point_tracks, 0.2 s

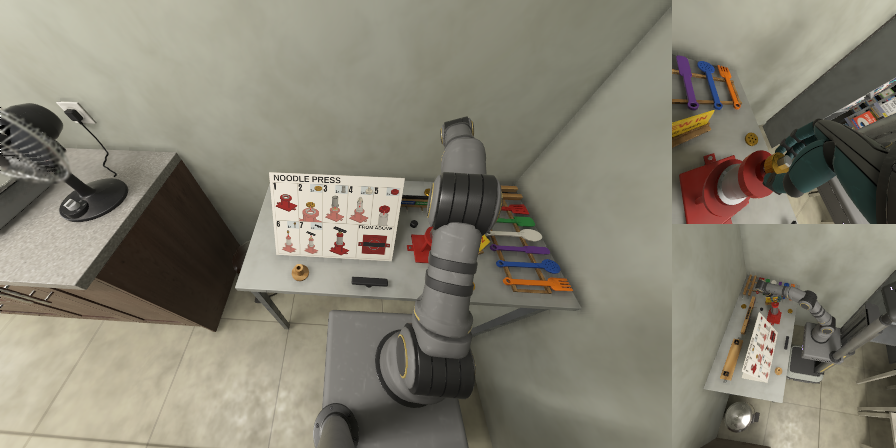R 355 -41 653, 0 59 81, 41 73 -54, 25, tips 13 20 105, 18 58 106, 3 57 106. Base. Head 3 54. Camera 737, 0 -59 -81
0: (477.8, 177.7, 0.556)
1: (451.2, 203.4, 0.665)
2: (462.2, 214.4, 0.641)
3: (0.013, 0.020, 0.105)
4: (0.018, 0.058, 0.106)
5: (0.003, 0.057, 0.106)
base: (0.000, 0.000, 0.000)
head: (0.051, 0.944)

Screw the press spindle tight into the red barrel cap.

0: (477.6, 177.8, 0.557)
1: (448.7, 203.5, 0.666)
2: (464.7, 214.4, 0.641)
3: (0.013, 0.015, 0.105)
4: (0.018, 0.063, 0.106)
5: (0.003, 0.063, 0.106)
head: (0.049, 0.942)
